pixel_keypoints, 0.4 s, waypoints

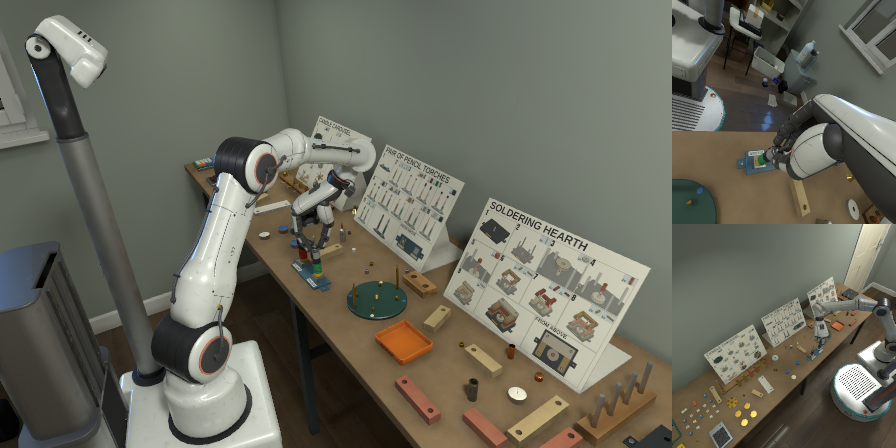R -63 56 1359, 7 88 47, -100 3 9, 13, tips 20 47 177, 34 82 179, 9 81 177, -14 57 88, -30 56 79. Base. Camera 827, -7 -88 -48

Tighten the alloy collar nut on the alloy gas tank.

R474473499480529496475526503t502506498i499496499m500500500r500501496l500501497 B500500500
